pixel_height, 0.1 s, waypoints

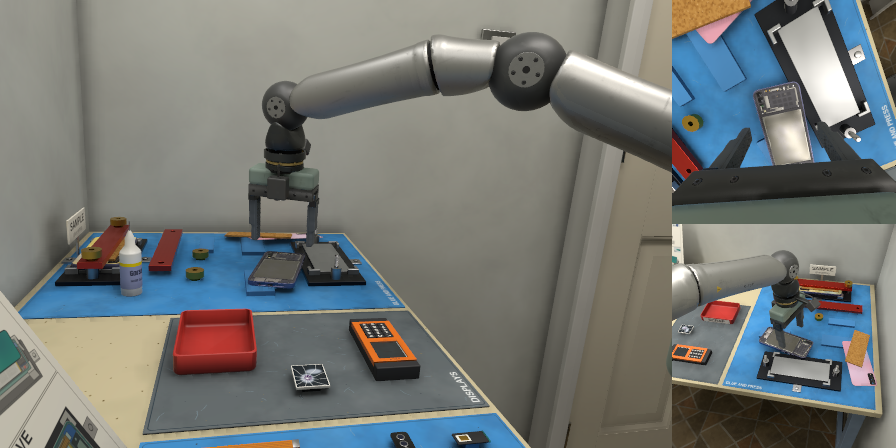R -79 232 840, 0 100 9, 98 1 -19, 88. Base. Camera 299, 2 24 97, 100 -6 0

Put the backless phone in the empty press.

R280239058499485499500 B499500500
